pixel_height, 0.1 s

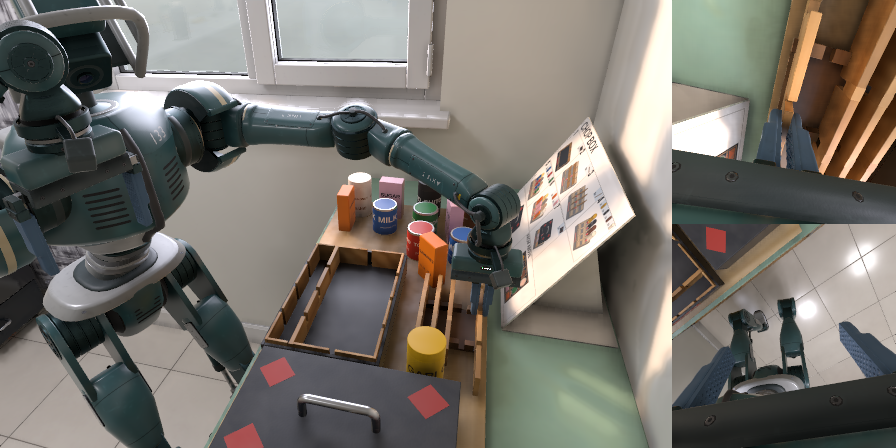R -299 296 465, 0 100 0, -60 0 -80, 110. L 228 588 632, 1 100 0, -96 0 28, 7. Base. Camera 638, -3 53 85, 100 5 0

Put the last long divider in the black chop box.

R098236342 L481294080500500499493 B500500500
